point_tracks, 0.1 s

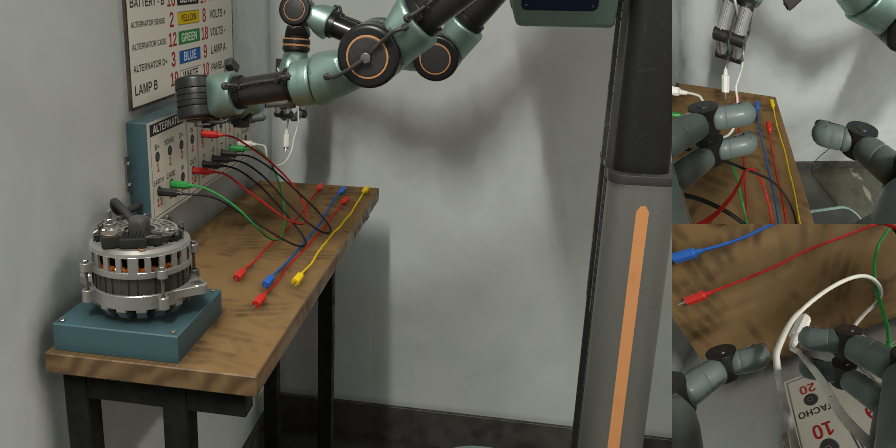R -95 -226 1797, -6 98 16, -46 12 -88, 19, tips 0 -18 130, 12 17 131, -12 17 131. L -118 -221 1570, 49 -5 87, 86 -13 -49, 36, tips 0 27 130, 12 -26 130, -12 -26 131. Base. Camera 501, 1 -95 -30
0: (294.3, 64.1, 1.777)
1: (296.0, 119.8, 1.814)
2: (287.0, 119.9, 1.780)
3: (0.000, -0.018, 0.130)
4: (0.012, 0.017, 0.131)
5: (-0.012, 0.017, 0.131)
10: (236.3, 103.0, 1.465)
11: (285.6, 104.7, 1.556)
12: (261.3, 110.6, 1.584)
13: (0.000, 0.027, 0.130)
14: (0.012, -0.026, 0.130)
15: (-0.012, -0.026, 0.131)
base: (0.000, 0.000, 0.000)

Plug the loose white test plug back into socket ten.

0: (291.4, 73.2, 1.798)
1: (293.7, 127.4, 1.841)
2: (285.3, 128.7, 1.807)
10: (236.2, 103.1, 1.465)
11: (285.7, 104.7, 1.556)
12: (261.3, 110.7, 1.584)
13: (0.000, 0.028, 0.130)
15: (-0.012, -0.026, 0.130)
